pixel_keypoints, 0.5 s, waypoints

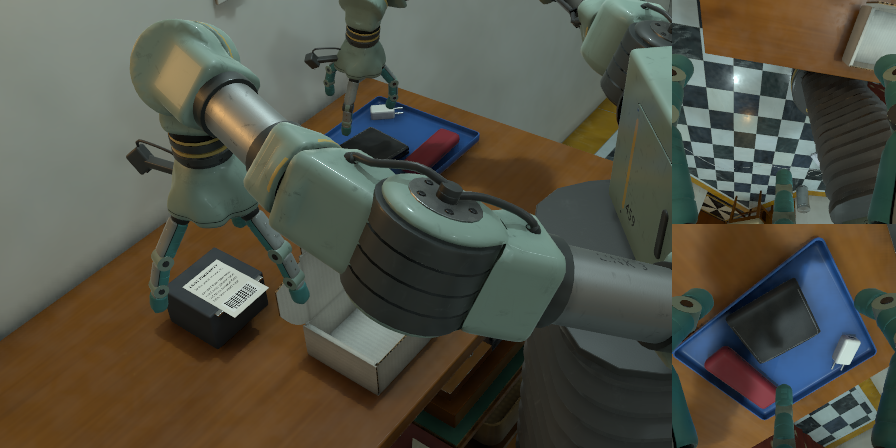R 37 -222 1559, -6 69 72, 26 -69 68, 119, tips 0 -68 147, 59 34 147, -59 34 147. L -108 46 863, 9 76 64, 0 -65 76, 142, tips 0 82 147, 71 -41 147, -71 -41 147. Base. Camera 963, -9 -76 -65

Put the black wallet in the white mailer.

R524251533510362532530295531t500500500i501500500m499500500 L375427500403489500389649500 B500500500
